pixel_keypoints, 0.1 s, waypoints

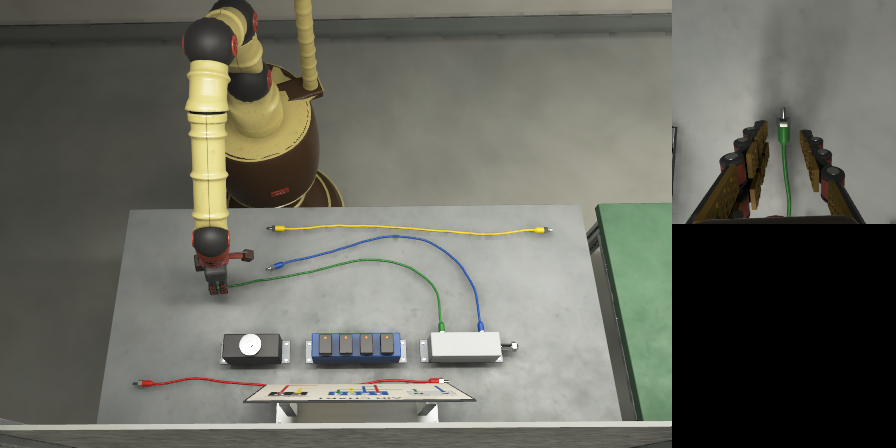R -311 151 1574, -12 42 90, -17 -90 40, 35. Base. Camera 1546, -2 -42 -91

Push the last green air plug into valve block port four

R379560503384600502382570503 B500499500
